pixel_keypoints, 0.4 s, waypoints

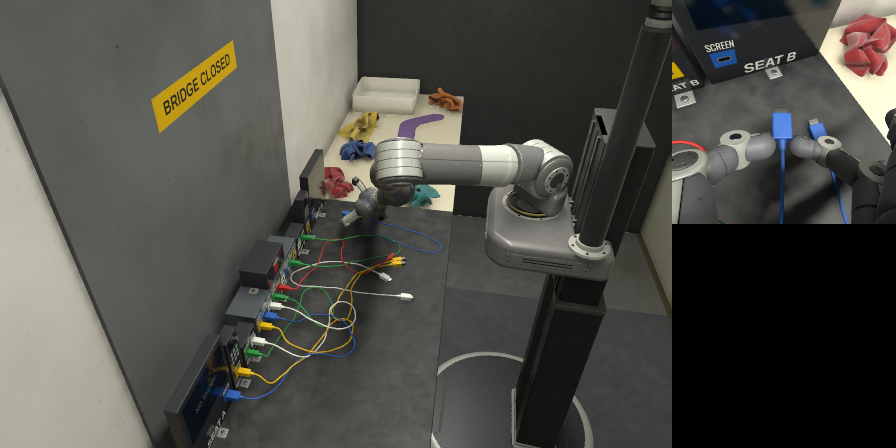R 54 -32 1766, -47 26 85, 66 -53 53, 13, tips 0 -21 158, 30 109 169, 0 16 161, -30 113 166. Camera 1047, -3 -82 -58

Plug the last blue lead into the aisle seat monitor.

R526455495502479487505473485t500514492i500492505m500478486r500488508
